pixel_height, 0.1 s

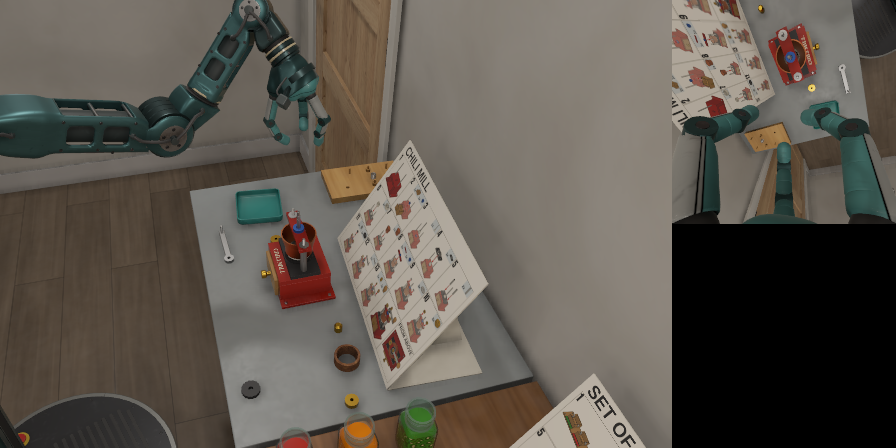R -50 697 1036, 12 99 -3, -79 11 60, 53, tips 0 -42 153, 27 16 153, -27 15 153. Base. Camera 1025, 2 67 74, 100 -3 0

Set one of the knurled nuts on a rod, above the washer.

R298144285499495501487t500513500i496498500m504498500 B500500500
